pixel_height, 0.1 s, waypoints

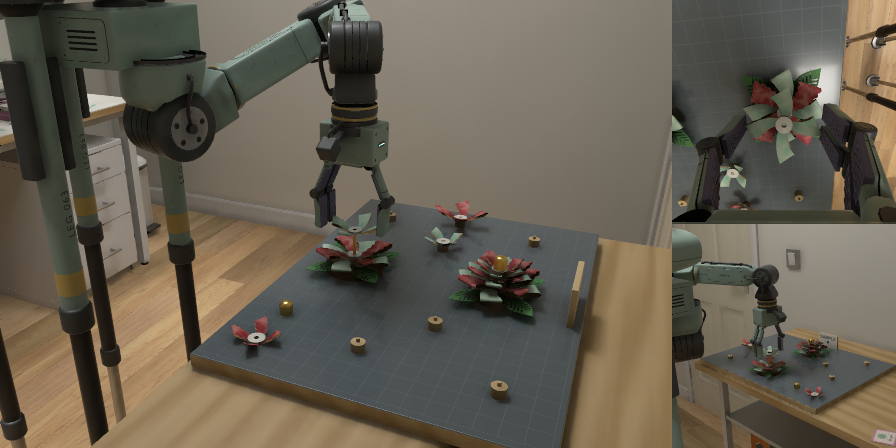R 24 350 847, 0 100 0, -87 0 50, 82. Base. Camera 449, 0 39 92, 100 0 0

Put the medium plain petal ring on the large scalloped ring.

R352226089500500500499 B500500500
